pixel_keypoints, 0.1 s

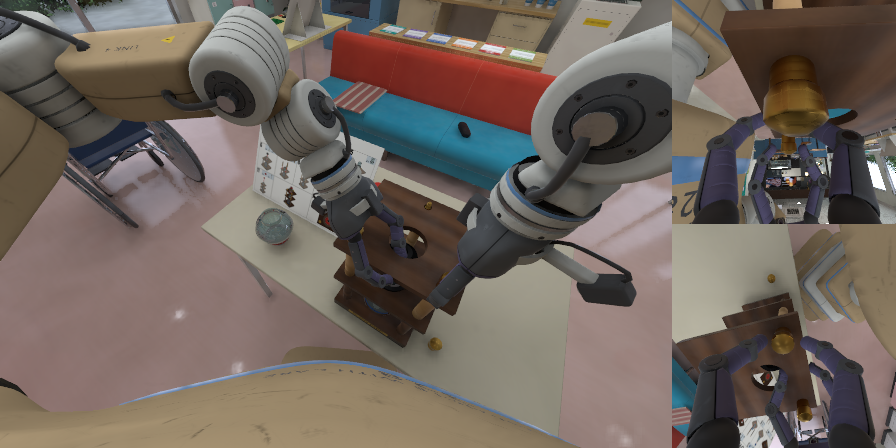R 155 77 310, 0 59 81, -78 51 -37, 38, tips 0 -27 146, 0 27 146. L 88 61 358, 54 73 42, 55 -68 49, 32, tips 0 24 146, 0 -25 146. Base. Head 4 54. Camera 635, 0 -58 -81

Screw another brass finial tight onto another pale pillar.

R668509495619556516612618476t500500499i500500500 L517468499561544489550572509t500478492i500534485 B500500500 E500500
